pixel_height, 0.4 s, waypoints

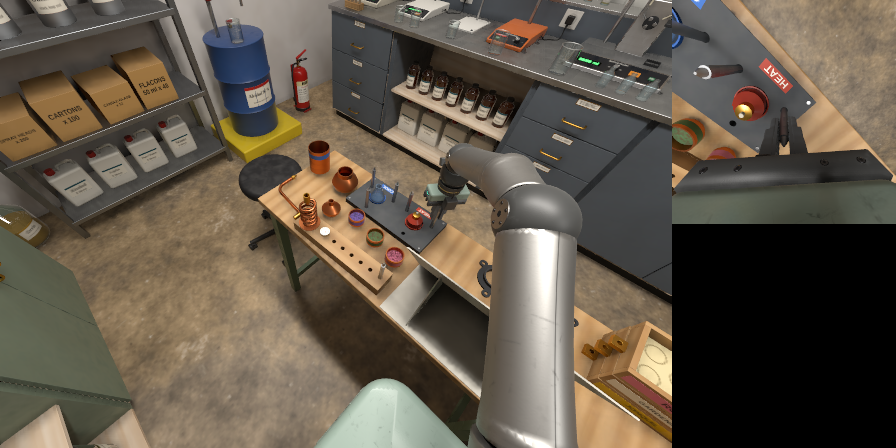R 316 684 553, 0 100 0, 100 0 8, 11. Base. Head 46 53. Camera 765, 0 80 60, 100 0 0

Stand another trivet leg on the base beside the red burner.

R435215078500500500489 B500500500
